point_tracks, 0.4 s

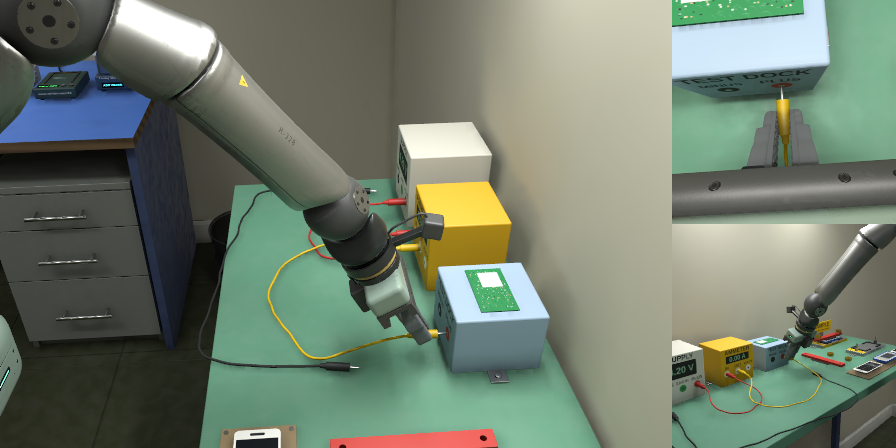R 111 140 851, 50 71 49, 7 53 -84, 10. Base. Camera 624, -1 -85 -53
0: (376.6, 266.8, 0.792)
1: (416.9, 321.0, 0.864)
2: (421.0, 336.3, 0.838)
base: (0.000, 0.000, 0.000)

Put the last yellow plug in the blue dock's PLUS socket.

0: (393.1, 266.3, 0.792)
1: (432.8, 323.0, 0.860)
2: (435.8, 333.2, 0.843)
